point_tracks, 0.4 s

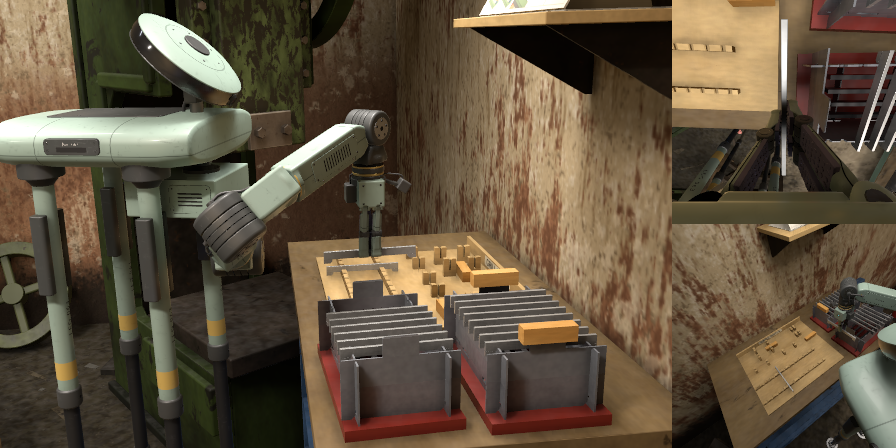R 68 49 1461, 3 96 26, 13 26 -96, 5. Base. Camera 630, -3 -97 -26
0: (367.4, 189.3, 1.430)
1: (367.2, 245.1, 1.473)
2: (369.4, 248.7, 1.449)
base: (0.000, 0.000, 0.000)

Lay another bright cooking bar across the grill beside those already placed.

0: (370.0, 200.7, 1.341)
1: (369.9, 260.4, 1.381)
2: (371.9, 263.5, 1.362)
